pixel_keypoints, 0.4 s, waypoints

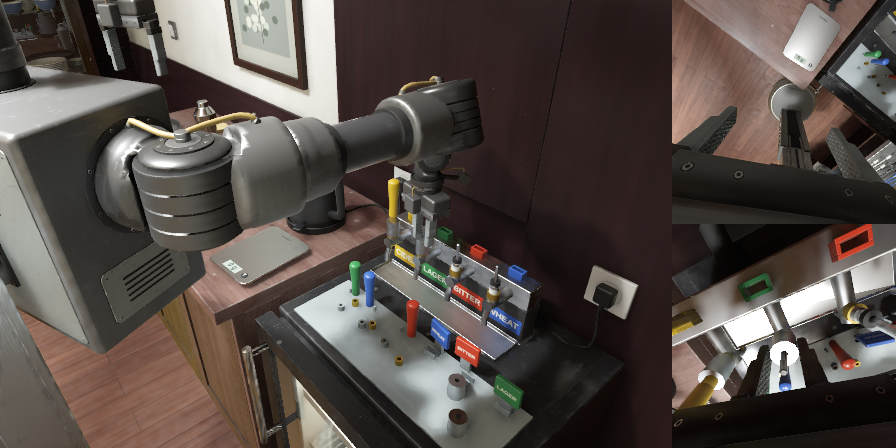R 196 28 1064, 4 85 53, 46 45 -77, 32. L -376 -303 910, 4 85 53, 86 23 -45, 110. Base. Camera 766, -4 -85 -53

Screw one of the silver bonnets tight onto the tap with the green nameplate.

R588446501581509499590524502 L287161500 B500500500
